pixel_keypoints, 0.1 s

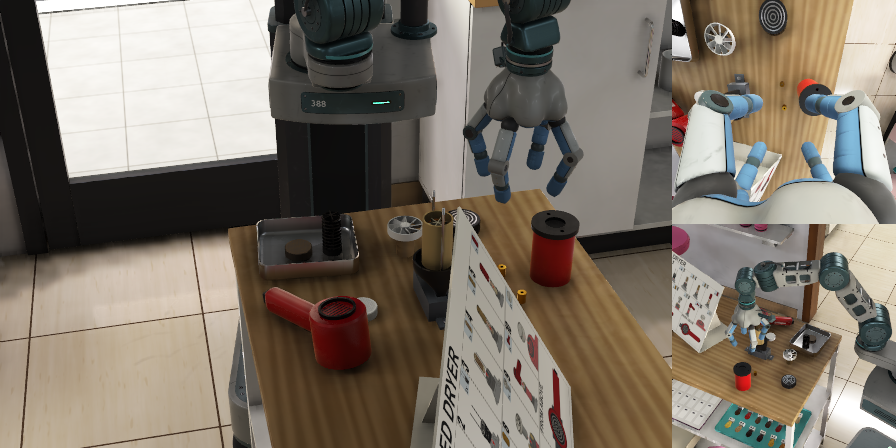R 251 -68 1432, 2 84 54, 84 27 -47, 82, tips 0 -50 157, 50 0 157, 0 50 158, -50 0 158. Base. Camera 901, -3 -84 -53

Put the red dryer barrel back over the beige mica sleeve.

R716326520675429518743456519t500500500i500500500m500500500r500500500 B500500500
